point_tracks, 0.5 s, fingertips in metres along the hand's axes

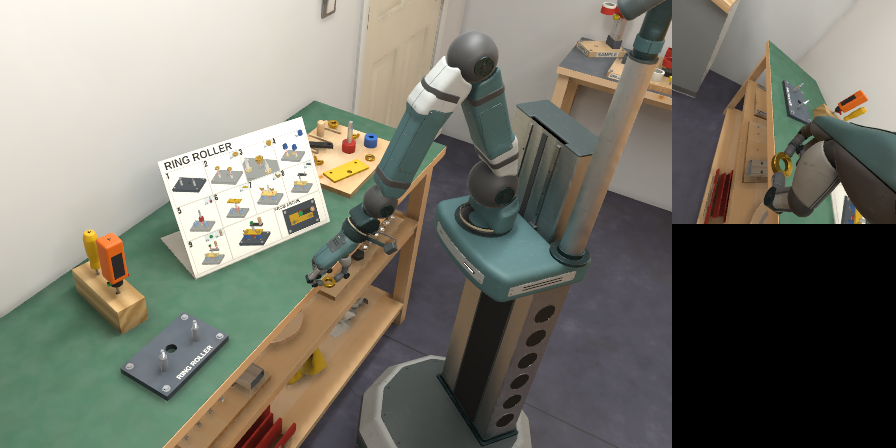R -19 138 1510, -9 74 67, -91 22 -37, 15, tips 17 26 107, 17 67 107, 6 44 63. Base. Camera 1133, 7 -78 -62
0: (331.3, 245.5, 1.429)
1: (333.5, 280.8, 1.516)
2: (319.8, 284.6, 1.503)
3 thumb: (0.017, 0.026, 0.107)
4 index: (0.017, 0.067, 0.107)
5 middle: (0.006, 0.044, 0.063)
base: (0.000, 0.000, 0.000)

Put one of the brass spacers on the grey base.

0: (327.3, 242.3, 1.418)
1: (326.8, 278.8, 1.502)
2: (318.8, 281.0, 1.495)
3 thumb: (0.018, 0.033, 0.104)
4 index: (0.019, 0.059, 0.104)
5 middle: (0.006, 0.045, 0.063)
base: (0.000, 0.000, -0.001)
